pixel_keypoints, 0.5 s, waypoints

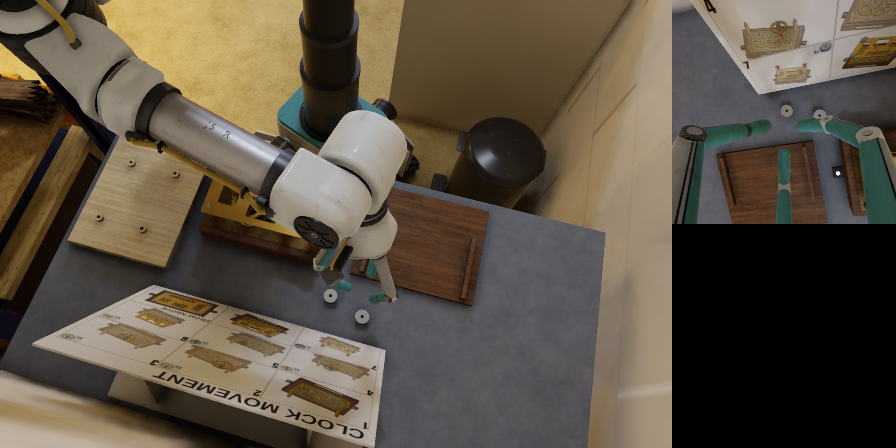R 42 91 775, 5 55 84, -54 -69 49, 35, tips 0 -24 199, 21 12 199, -20 12 199. Base. Camera 872, 0 -38 -93

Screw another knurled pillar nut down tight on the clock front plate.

R530601593539648602514610586t500500500i500500500m500500500 B500500500
